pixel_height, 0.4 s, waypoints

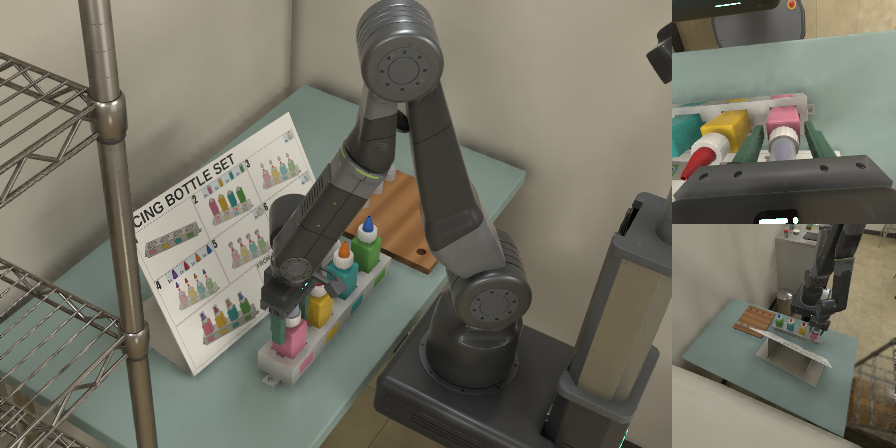R -7 1148 1063, 0 100 0, -53 0 -85, 58. Base. Camera 1242, 4 65 76, 100 -6 0

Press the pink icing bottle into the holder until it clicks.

R289324094500500500476 B500500500
